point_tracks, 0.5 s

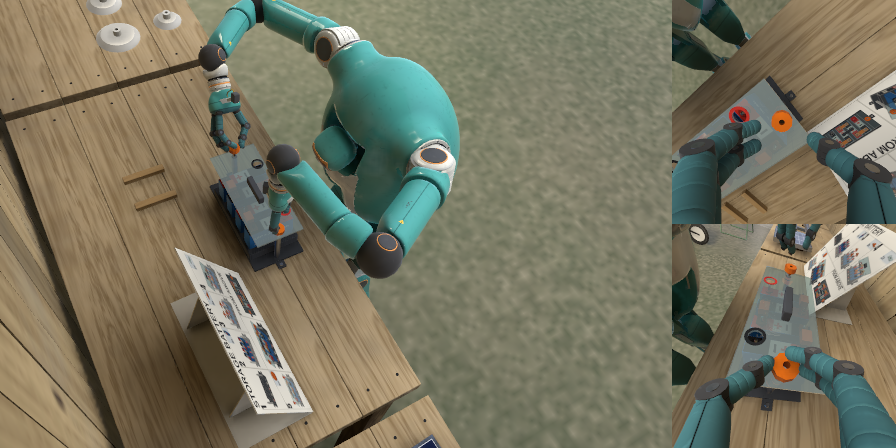R -275 -217 1658, 23 96 16, -75 28 -59, 17, tips 0 -19 145, 12 9 143, -12 23 147. L -142 -14 1513, -12 53 84, -20 82 -54, 49, tips 0 34 145, 12 -33 146, -12 -32 146. Base. Camera 1493, 11 -52 -84
0: (222.4, 99.5, 1.638)
1: (239.8, 141.8, 1.669)
2: (228.1, 144.6, 1.647)
3: (0.000, -0.019, 0.145)
4: (0.012, 0.009, 0.143)
5: (-0.012, 0.023, 0.147)
10: (279.9, 189.8, 1.412)
11: (274.2, 228.9, 1.495)
12: (281.2, 206.3, 1.532)
13: (0.000, 0.034, 0.145)
14: (0.012, -0.033, 0.146)
15: (-0.012, -0.032, 0.146)
base: (0.000, 0.000, 0.000)

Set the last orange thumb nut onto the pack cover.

0: (222.7, 103.1, 1.650)
1: (237.6, 145.6, 1.676)
2: (230.6, 147.3, 1.663)
3: (0.000, -0.008, 0.142)
4: (0.012, 0.010, 0.143)
5: (-0.012, 0.006, 0.141)
10: (279.9, 189.8, 1.413)
11: (274.3, 228.8, 1.495)
12: (281.2, 206.3, 1.532)
15: (-0.012, -0.033, 0.146)
